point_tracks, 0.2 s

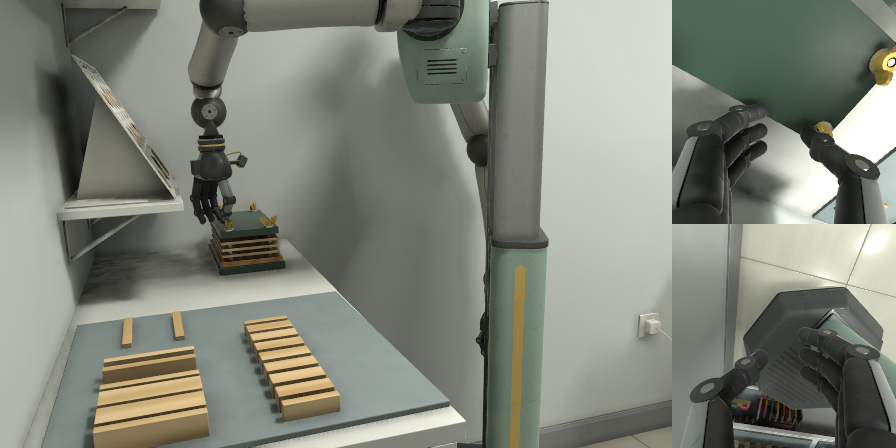R 443 379 1647, 2 98 21, 56 16 -81, 31, tips 0 -25 145, 23 23 146, 0 24 147, -23 23 146. L -269 -18 1338, 4 98 21, 71 12 -69, 34, tips 0 26 145, 23 -25 147, 0 -25 146, -23 -25 147. Base. Camera 1236, -3 -98 -21
0: (495.2, 318.1, 1.622)
1: (486.5, 355.4, 1.668)
2: (500.8, 361.8, 1.627)
3: (0.000, -0.025, 0.145)
4: (0.023, 0.023, 0.146)
5: (0.000, 0.024, 0.147)
6: (-0.023, 0.023, 0.146)
10: (212.0, 162.2, 1.313)
11: (223.3, 216.3, 1.319)
12: (209.6, 213.7, 1.356)
13: (0.000, 0.026, 0.145)
14: (0.023, -0.025, 0.147)
15: (0.000, -0.025, 0.146)
16: (-0.023, -0.025, 0.147)
base: (0.000, 0.000, 0.000)

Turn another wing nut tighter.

0: (495.2, 318.0, 1.623)
1: (486.5, 355.4, 1.669)
2: (500.6, 361.7, 1.628)
3: (0.000, -0.026, 0.145)
4: (0.023, 0.023, 0.147)
5: (0.000, 0.023, 0.146)
6: (-0.023, 0.024, 0.146)
10: (222.3, 161.8, 1.314)
11: (233.6, 215.8, 1.320)
12: (219.6, 213.2, 1.358)
13: (0.000, 0.027, 0.145)
15: (0.000, -0.026, 0.147)
